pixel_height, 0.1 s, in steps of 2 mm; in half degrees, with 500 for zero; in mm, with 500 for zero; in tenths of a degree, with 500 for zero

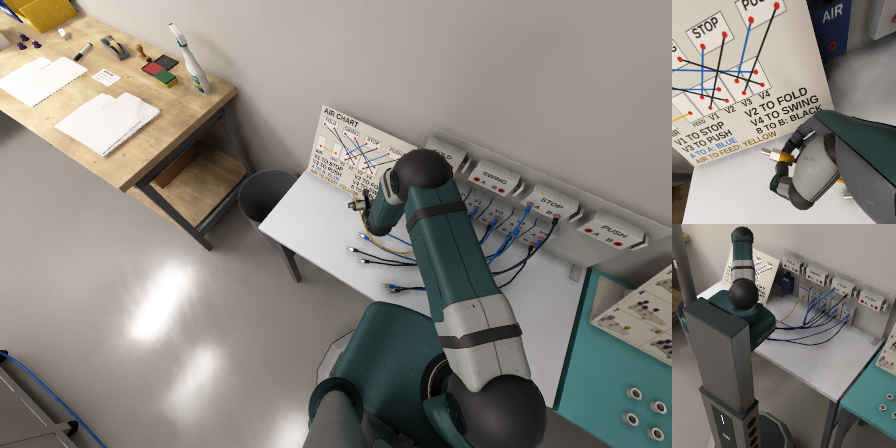R 63 906 534, -70 53 48, 71 52 48, 2, tips 16 34 106, 18 57 107, 6 45 62. Base. Camera 1846, 0 90 44, 100 0 0

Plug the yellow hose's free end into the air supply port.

R364201471490526515498t503516492i503487492m500500501
